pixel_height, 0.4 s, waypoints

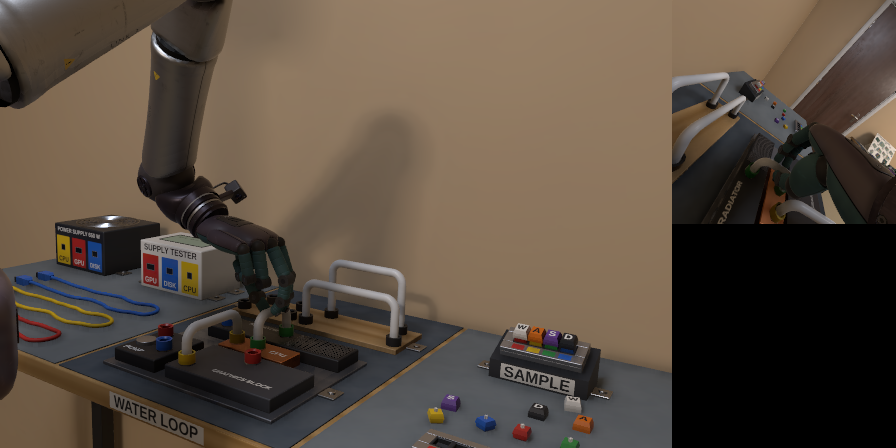R -75 256 823, 29 94 -19, 79 -34 -50, 9, tips 15 34 124, 24 58 125, 7 58 125, -10 41 61, -22 40 55. Camera 328, 1 17 98, 100 -4 0

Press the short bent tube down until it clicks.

R271303074500500500498t500501500i500500500m500500500r500500500l501500499
